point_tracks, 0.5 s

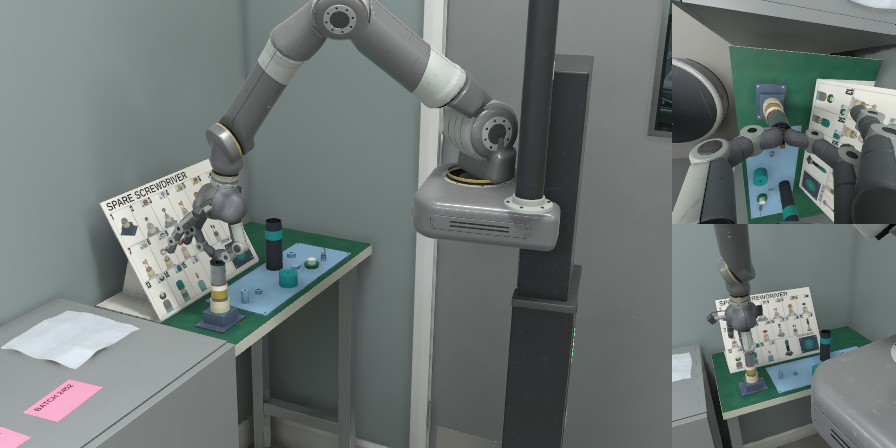R -269 71 1984, -17 89 42, -87 -34 35, 0, tips 0 -13 158, 30 95 176, 0 10 160, -30 95 176. Base. Camera 899, 0 -94 -34
0: (220.0, 206.3, 1.934)
1: (217.2, 256.6, 1.981)
2: (209.7, 253.5, 1.988)
3: (0.000, -0.013, 0.158)
4: (0.030, 0.095, 0.176)
5: (0.000, 0.010, 0.160)
6: (-0.030, 0.095, 0.176)
base: (0.000, 0.000, 0.000)

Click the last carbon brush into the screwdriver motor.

0: (219.9, 206.5, 1.934)
1: (218.7, 257.5, 1.980)
2: (208.1, 253.0, 1.989)
3: (0.000, -0.018, 0.158)
4: (0.030, 0.096, 0.175)
5: (0.000, 0.015, 0.160)
